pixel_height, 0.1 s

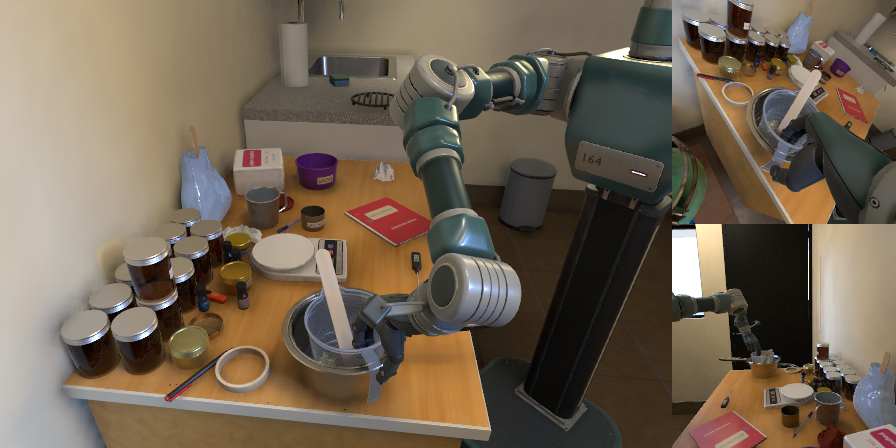R 57 478 432, -16 98 -7, -40 0 92, 33, tips 15 23 124, 24 71 125, 6 72 125, -10 43 56, -22 42 51. Camera 584, 0 51 86, 100 -1 0

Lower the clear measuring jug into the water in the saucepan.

R373361106500500500485t501522494i500490497m500487496r500499501l501499501
